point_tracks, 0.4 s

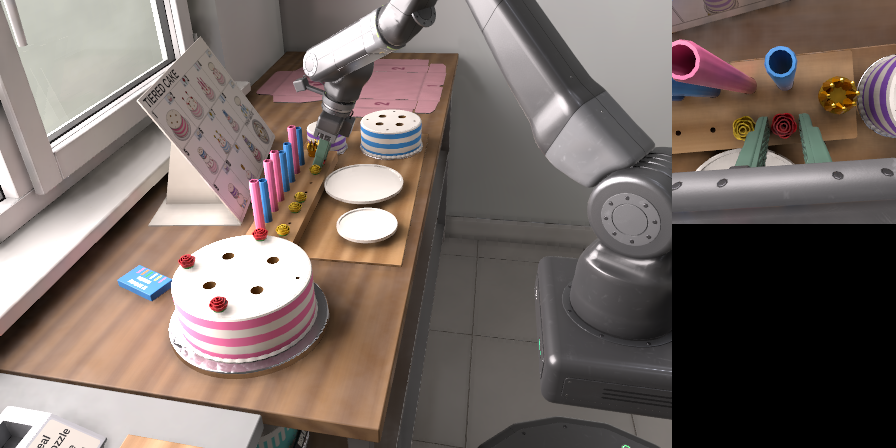R -34 -145 1287, -28 77 58, 23 -53 82, 30. Base. Camera 612, -6 -84 -53
0: (334.8, 109.2, 1.218)
1: (316.7, 162.2, 1.266)
2: (322.4, 152.2, 1.307)
base: (0.000, 0.000, 0.000)

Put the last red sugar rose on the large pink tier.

0: (334.7, 108.8, 1.217)
1: (317.3, 161.0, 1.269)
2: (321.9, 152.8, 1.303)
